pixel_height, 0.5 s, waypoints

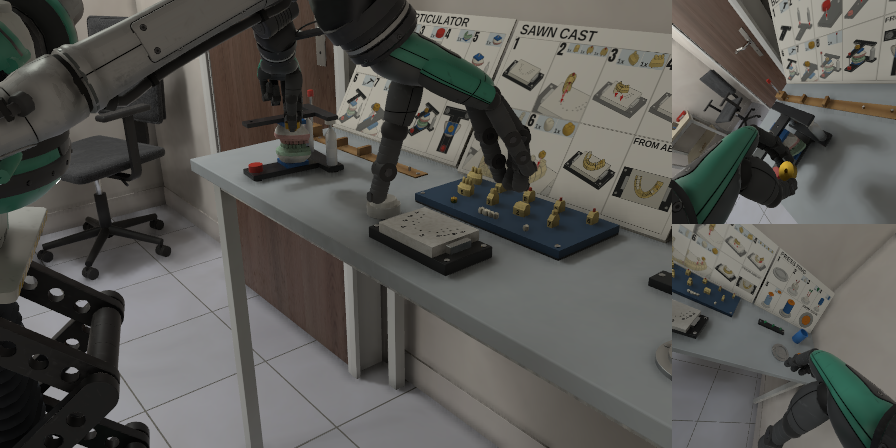R 84 201 556, 1 100 0, 97 -1 25, 96, tips 15 -12 123, 21 106 124, 4 106 125, -13 107 122, -28 104 102. L -93 306 1198, 0 100 -2, 5 -2 -100, 19, tips 15 -28 125, 25 -61 126, 6 -63 125, -10 -41 57, -21 -41 52. Base. Camera 428, -2 39 92, 100 5 0

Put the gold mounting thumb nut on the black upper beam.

R442180227t500500500 L287095151501407502485t502486497i498509497m500505497r500499499l500500500 B500500500
